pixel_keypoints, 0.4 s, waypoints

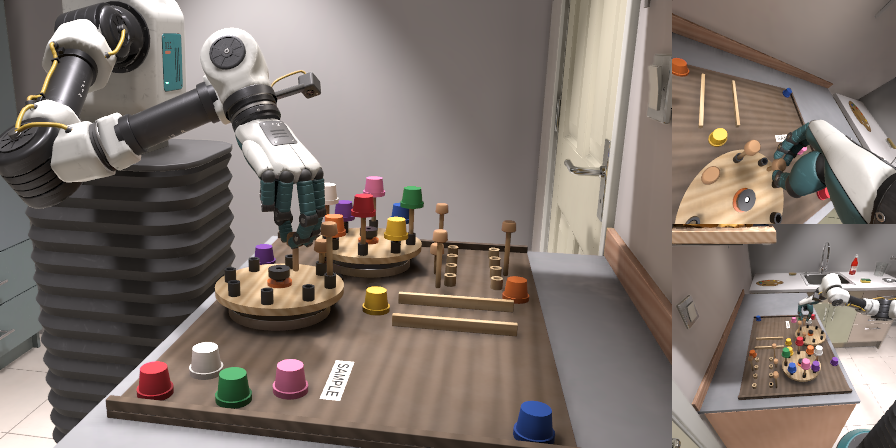R -49 12 805, -1 97 26, 62 21 -76, 12, tips 14 32 125, 25 58 125, 6 58 125, -10 43 56, -22 42 51. Base. Camera 350, 0 -96 -26

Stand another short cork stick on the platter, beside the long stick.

R468376491463521489473528499t502511497i498492497m501496499r500500500l501500500 B500500500
